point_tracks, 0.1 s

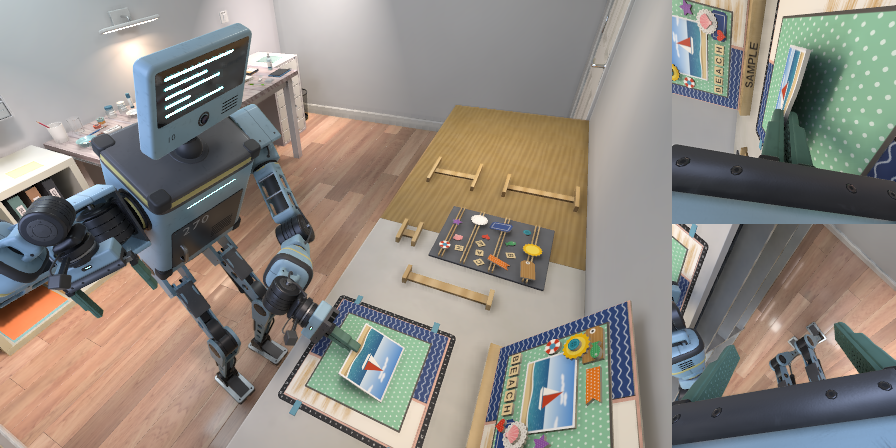R -438 151 770, 31 75 58, -88 46 -13, 110. L 41 286 863, 82 56 -8, -33 59 74, 3. Base. Camera 819, -7 -77 -63
0: (83.1, 255.1, 0.701)
1: (153.3, 280.6, 0.779)
2: (93.9, 311.2, 0.762)
10: (310.4, 315.9, 0.873)
11: (350.8, 347.8, 0.871)
12: (354.5, 344.3, 0.854)
base: (0.000, 0.000, 0.000)

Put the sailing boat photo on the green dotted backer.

0: (83.1, 255.2, 0.701)
1: (153.4, 280.7, 0.779)
2: (93.9, 311.3, 0.762)
10: (310.5, 316.0, 0.873)
11: (351.1, 347.6, 0.871)
12: (354.3, 344.6, 0.856)
